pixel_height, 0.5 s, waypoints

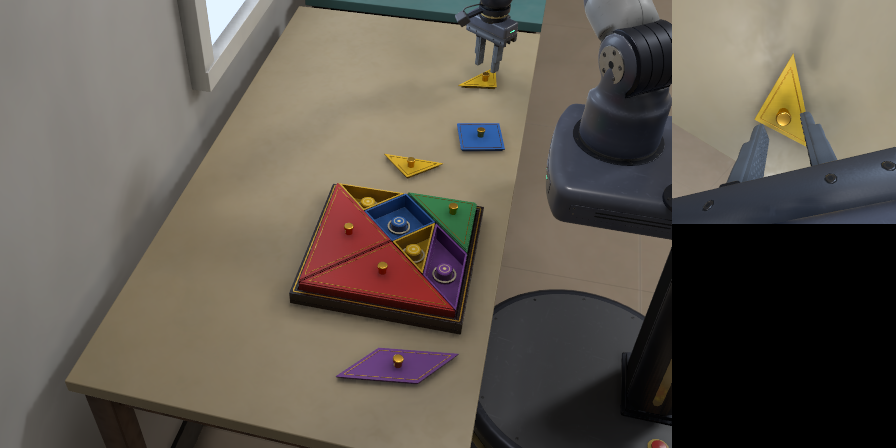R 338 1019 1630, -1 100 0, -67 0 75, 36. Base. Camera 1075, -1 68 73, 100 2 0

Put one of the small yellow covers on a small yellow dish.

R485073025 B500500500
